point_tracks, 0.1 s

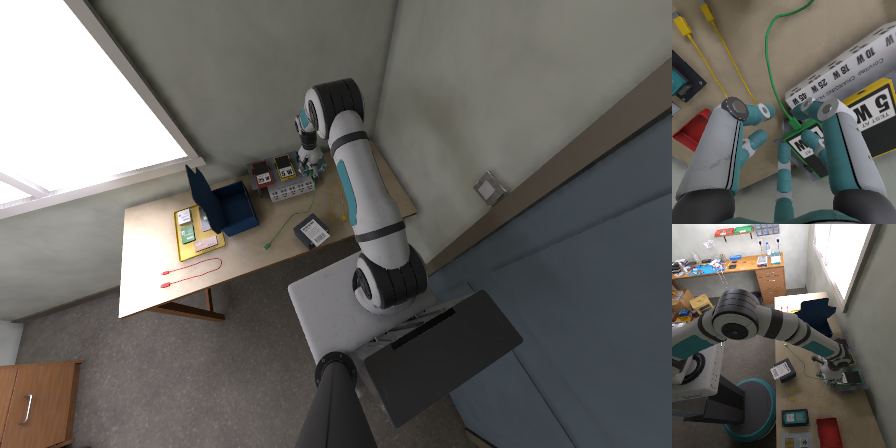R -109 -252 1051, 0 47 88, -36 -83 44, 46, tips 0 -31 147, 29 -10 146, 18 25 147, -18 25 147, -29 -10 147. Base. Camera 1824, 0 -46 -89
0: (309.2, 149.9, 0.945)
1: (314.0, 174.4, 1.037)
2: (309.6, 164.2, 1.065)
3: (0.000, -0.031, 0.147)
4: (0.029, -0.010, 0.146)
5: (0.018, 0.025, 0.147)
6: (-0.018, 0.025, 0.147)
7: (-0.029, -0.010, 0.147)
base: (0.000, 0.000, 0.000)

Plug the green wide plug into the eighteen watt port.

0: (307.6, 151.5, 0.938)
1: (313.2, 176.0, 1.030)
2: (307.7, 165.7, 1.059)
3: (0.000, -0.033, 0.147)
4: (0.031, -0.011, 0.146)
5: (0.019, 0.027, 0.147)
6: (-0.018, 0.026, 0.147)
7: (-0.031, -0.011, 0.147)
